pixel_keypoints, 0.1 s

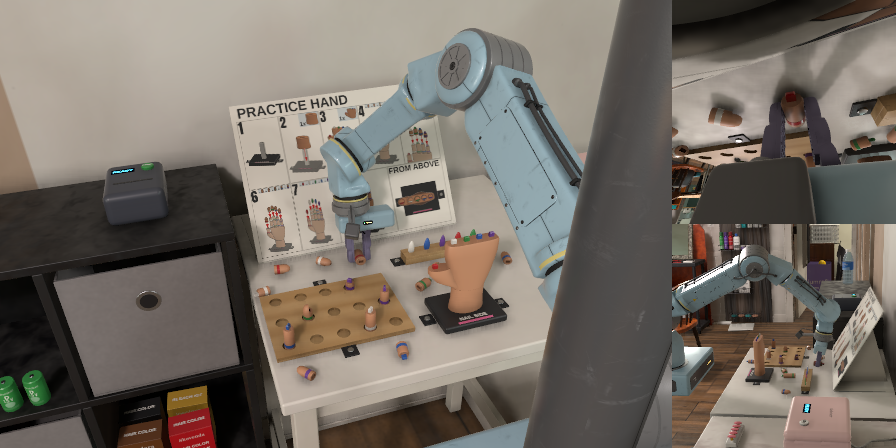R 34 58 1058, 7 93 36, 97 -14 18, 18. Base. Camera 608, -3 -86 -51

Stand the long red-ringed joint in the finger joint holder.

R513452498508544499525540497 B500500500
